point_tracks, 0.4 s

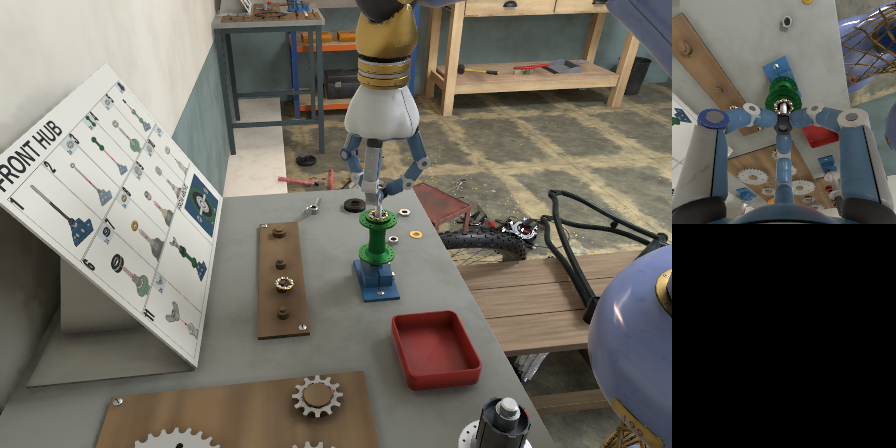R 57 -38 642, 1 85 53, 69 38 -62, 17, tips 0 -17 133, 14 7 133, -15 8 132. Base. Camera 451, -1 -85 -53
0: (381.7, 105.7, 0.578)
1: (368.1, 189.5, 0.653)
2: (389.0, 199.0, 0.630)
3: (0.000, -0.017, 0.133)
4: (0.014, 0.007, 0.133)
5: (-0.015, 0.008, 0.132)
base: (0.000, 0.000, 0.000)

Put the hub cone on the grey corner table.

0: (379.2, 65.9, 0.598)
1: (370.1, 153.4, 0.668)
2: (383.0, 157.8, 0.655)
3: (0.000, -0.010, 0.128)
4: (0.005, 0.004, 0.127)
5: (-0.006, 0.002, 0.126)
